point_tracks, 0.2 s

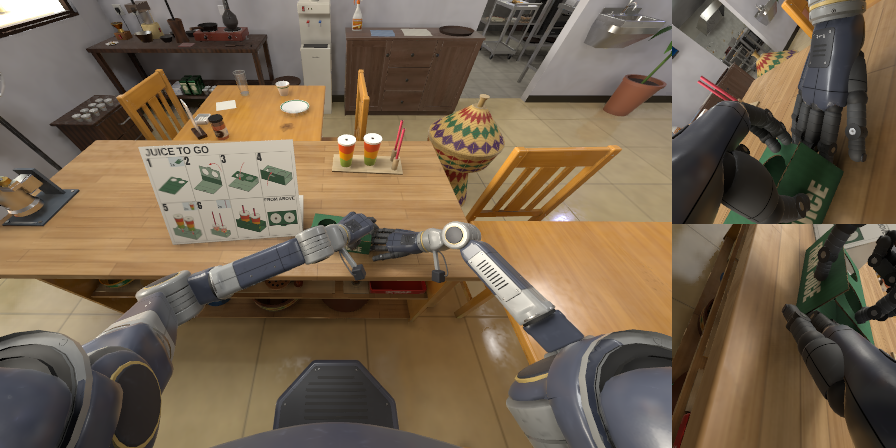R 182 106 726, -2 46 89, -95 -27 12, 30, tips 56 104 75, 27 144 97, 4 153 102, -18 145 97, -40 123 85. L 79 43 672, 15 32 94, -72 68 -12, 53, tips 16 -12 124, 23 -81 125, 6 -81 125, -10 -40 66, -22 -39 59. Base. Head 0 52. Camera 618, 0 -62 -79
0: (401.7, 241.2, 0.620)
1: (398.9, 258.0, 0.723)
2: (383.8, 253.5, 0.729)
3: (0.056, 0.104, 0.075)
4: (0.027, 0.144, 0.097)
5: (0.004, 0.153, 0.102)
6: (-0.018, 0.145, 0.097)
7: (-0.040, 0.123, 0.085)
10: (359.3, 224.7, 0.560)
11: (352.5, 245.8, 0.668)
12: (369.8, 228.9, 0.677)
13: (0.016, -0.012, 0.124)
14: (0.023, -0.081, 0.125)
15: (0.006, -0.081, 0.125)
16: (-0.010, -0.040, 0.066)
17: (-0.022, -0.039, 0.059)
base: (0.000, 0.000, 0.000)
head: (-0.001, 0.906)

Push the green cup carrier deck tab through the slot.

0: (400.6, 240.3, 0.618)
1: (396.9, 256.9, 0.721)
2: (386.8, 254.2, 0.726)
4: (0.028, 0.138, 0.102)
5: (0.006, 0.145, 0.111)
10: (358.7, 224.3, 0.562)
11: (352.2, 245.0, 0.670)
12: (368.9, 228.8, 0.678)
13: (0.011, -0.015, 0.124)
17: (-0.021, -0.039, 0.058)
